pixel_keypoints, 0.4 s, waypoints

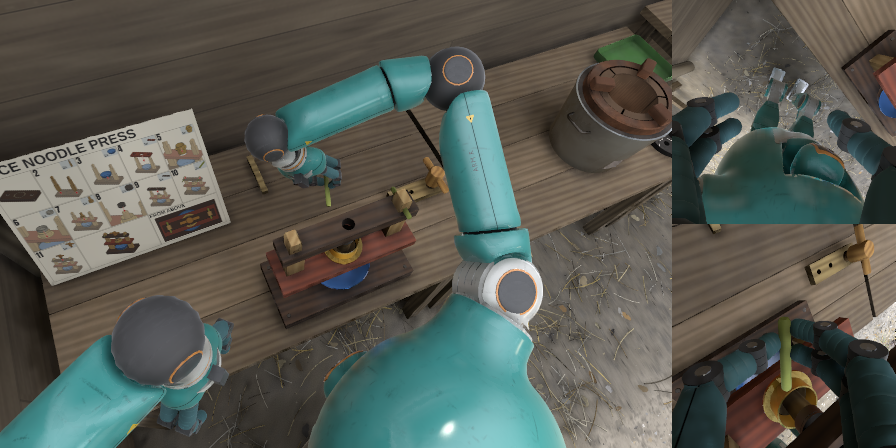R -23 -91 915, 36 19 91, 93 -18 -33, 5, tips 0 -11 145, 12 12 146, -12 12 147. L -167 201 576, -9 45 89, 34 -82 45, 71, tips 0 45 146, 12 -43 147, -12 -43 147. Base. Camera 1020, 9 -44 -89

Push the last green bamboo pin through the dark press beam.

R421422407441463417450456425t500508496i500494498m500493498 L352705500388677501353784498t500500500i500500500m500500500 B499500500
